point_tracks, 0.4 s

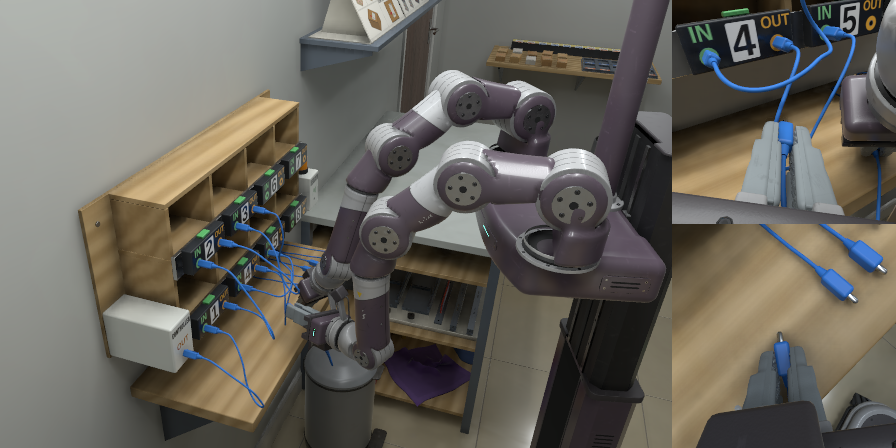R -75 193 1475, -36 48 80, 81 -27 52, 12. L -89 190 1319, -72 -24 65, 68 -4 74, 12. Base. Camera 902, 3 -87 -48
0: (320.9, 282.3, 1.379)
1: (298.9, 304.2, 1.467)
2: (309.8, 299.8, 1.483)
10: (333.8, 329.5, 1.241)
11: (299.4, 309.2, 1.330)
12: (288.8, 311.3, 1.307)
base: (0.000, 0.000, 0.000)

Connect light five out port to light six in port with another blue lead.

0: (327.6, 269.7, 1.379)
1: (304.4, 290.2, 1.468)
2: (310.6, 286.8, 1.480)
10: (354.6, 332.4, 1.229)
11: (316.6, 312.1, 1.314)
12: (310.1, 313.5, 1.299)
